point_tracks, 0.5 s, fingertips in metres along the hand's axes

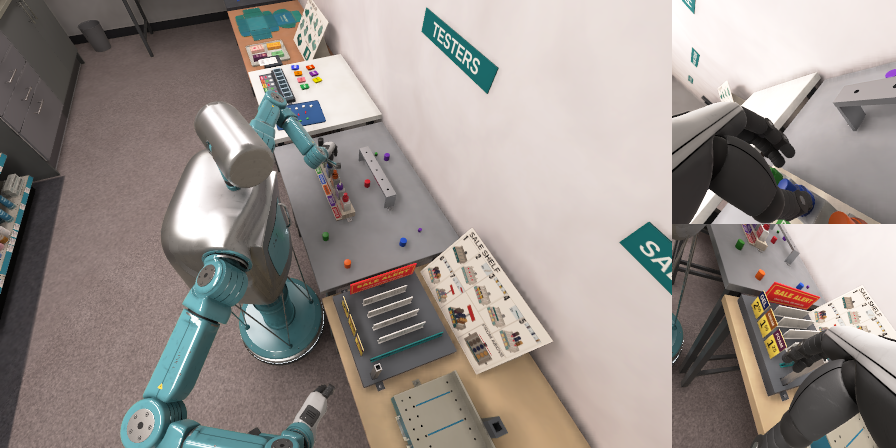R -55 478 797, 2 56 83, 54 -70 47, 96, tips 15 -12 123, 24 105 124, 4 106 125. L -15 -289 1395, 16 31 94, -17 94 -29, 38, tips 15 -20 125, 23 -74 125, 6 -73 125. Base. Camera 1114, -2 -56 -83
0: (309.2, 406.5, 0.698)
1: (300.0, 433.4, 0.770)
2: (325.8, 388.6, 0.824)
3 thumb: (0.015, -0.012, 0.123)
4 index: (0.024, 0.105, 0.124)
5 middle: (0.004, 0.106, 0.125)
10: (326.6, 143.7, 1.283)
11: (330.5, 164.3, 1.387)
12: (332.7, 152.8, 1.404)
13 thumb: (0.015, -0.020, 0.125)
14 index: (0.023, -0.074, 0.125)
15 middle: (0.006, -0.073, 0.125)
base: (0.000, 0.000, 0.000)

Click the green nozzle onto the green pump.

0: (309.3, 406.5, 0.698)
1: (300.1, 433.3, 0.770)
2: (325.9, 388.6, 0.824)
4 index: (0.023, 0.106, 0.124)
10: (350.6, 133.0, 1.290)
11: (349.3, 158.4, 1.378)
12: (352.1, 148.9, 1.407)
13 thumb: (0.015, -0.021, 0.124)
14 index: (0.024, -0.074, 0.125)
